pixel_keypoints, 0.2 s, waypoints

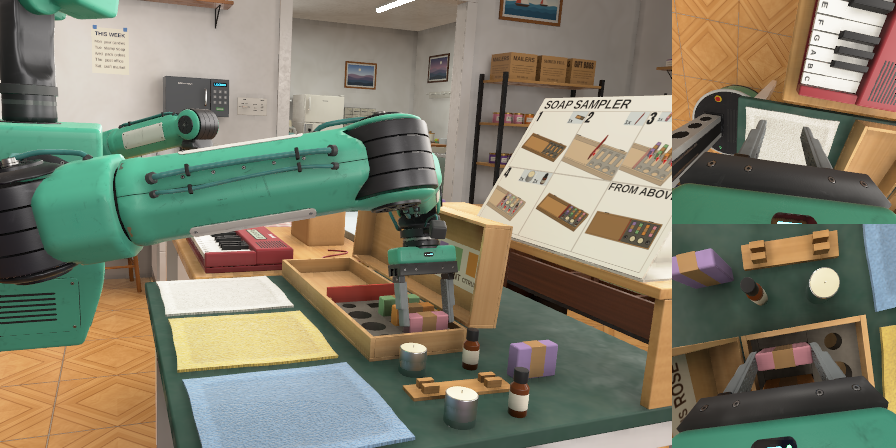R 155 160 1012, 6 99 -10, -94 2 -35, 75. L -315 -15 1348, -4 98 17, 94 -2 35, 51. Base. Camera 379, 5 -98 -17

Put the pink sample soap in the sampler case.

R584535500612636500565643501 L362410500 B500500500
